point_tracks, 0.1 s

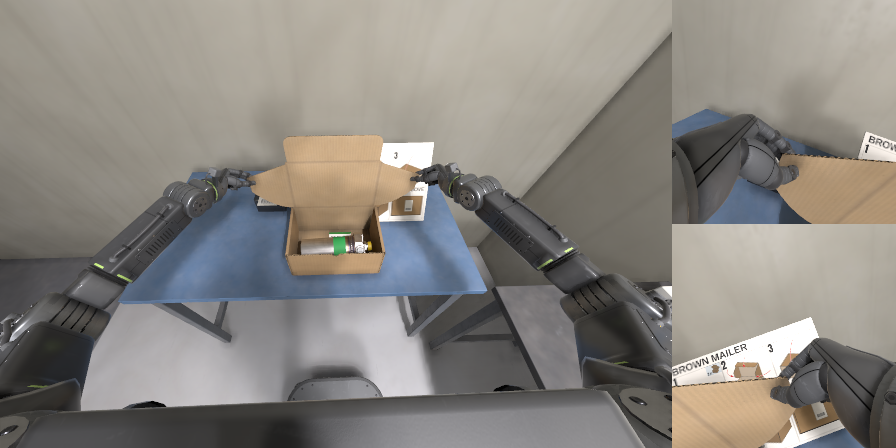R 243 -146 689, -75 2 66, 47 -69 55, 0, tips 12 31 105, 14 46 106, 5 36 63, -8 34 56, -17 33 50. L -259 -133 680, 72 -2 69, 53 66 -53, 7, tips 13 -27 104, 20 -46 106, 5 -47 106, -8 -34 56, -18 -32 50. Base. Head -2 51. Camera 714, 0 -62 -78
0: (457.3, 168.9, 0.610)
1: (413.0, 177.6, 0.684)
2: (414.8, 173.9, 0.695)
3: (0.012, 0.031, 0.105)
4: (0.014, 0.046, 0.106)
5: (0.005, 0.036, 0.063)
6: (-0.008, 0.034, 0.056)
7: (-0.017, 0.033, 0.050)
10: (205.3, 174.0, 0.597)
11: (251.2, 181.9, 0.672)
12: (248.2, 176.8, 0.687)
13: (0.013, -0.027, 0.104)
14: (0.020, -0.046, 0.106)
15: (0.005, -0.047, 0.106)
16: (-0.008, -0.034, 0.056)
17: (-0.018, -0.032, 0.050)
base: (0.000, 0.000, 0.000)
head: (-0.036, 0.895)

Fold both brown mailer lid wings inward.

0: (454.9, 174.8, 0.601)
1: (411.8, 178.1, 0.683)
2: (414.8, 174.8, 0.693)
3: (0.013, 0.039, 0.102)
4: (0.015, 0.038, 0.103)
5: (0.005, 0.036, 0.062)
6: (-0.008, 0.034, 0.055)
7: (-0.018, 0.033, 0.049)
10: (207.6, 180.1, 0.586)
11: (251.7, 181.6, 0.672)
12: (248.3, 178.3, 0.681)
13: (0.013, -0.031, 0.104)
14: (0.020, -0.042, 0.106)
15: (0.005, -0.041, 0.105)
16: (-0.008, -0.033, 0.055)
head: (-0.034, 0.894)
